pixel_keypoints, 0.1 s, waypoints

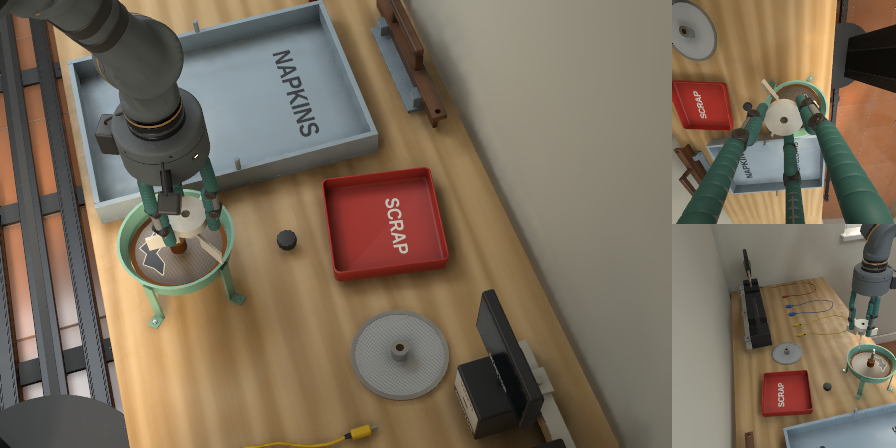R -188 -7 1166, 3 54 84, -60 68 -42, 51. Camera 1187, -4 -54 -84

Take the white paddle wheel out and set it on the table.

R381494494412545494378601495
